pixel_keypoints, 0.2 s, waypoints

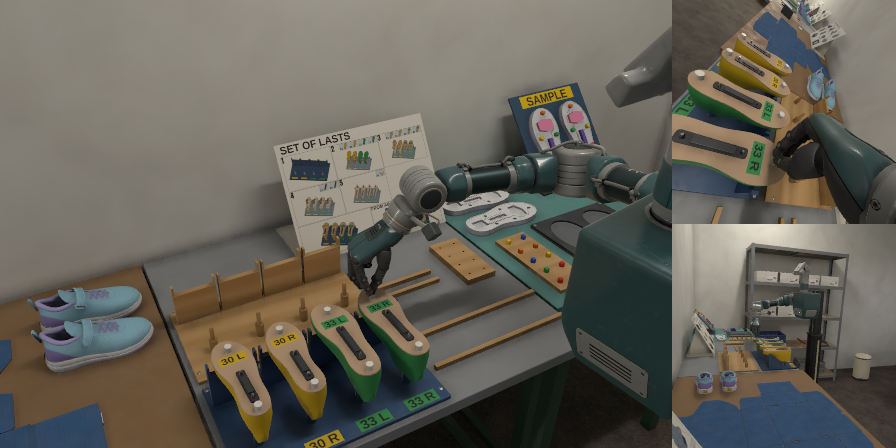R 66 123 1194, 2 84 54, -97 14 -18, 0, tips 15 42 124, 24 50 125, 6 50 125, -10 40 63, -21 39 57. Base. Camera 880, -3 -84 -53

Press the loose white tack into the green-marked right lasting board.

R534523505538597505528599505t501507497i499497498m500497499r500500497l500500498 B500500500
